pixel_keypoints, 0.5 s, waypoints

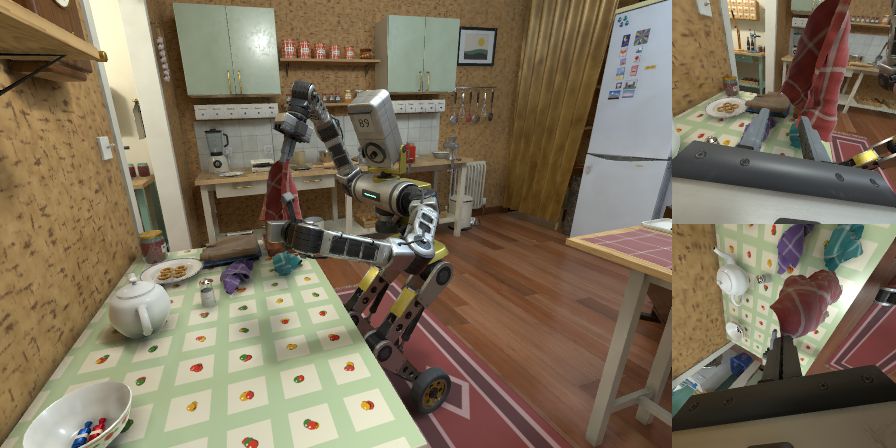R -151 -189 946, -26 97 -3, 63 19 75, 2. L -160 2 877, -47 -14 87, 88 -4 47, 42. Base. Camera 1268, -4 -95 -31

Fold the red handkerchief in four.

R459345500447402504450404497 L438503564438491556417490560 B500500500
